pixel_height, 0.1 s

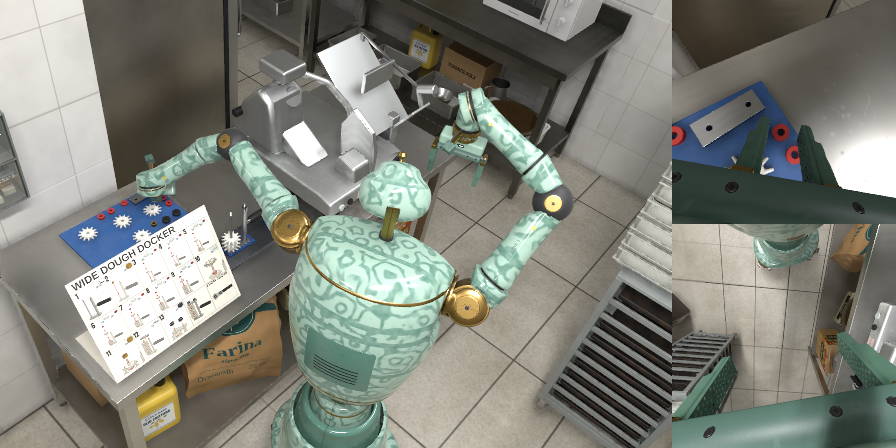R 417 1039 1256, 0 100 0, -91 0 41, 110. L -418 1441 1530, -5 75 66, 100 0 7, 31. Base. Camera 1498, 8 71 70, 99 -11 0

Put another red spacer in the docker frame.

L161190053500500500500 B500500500
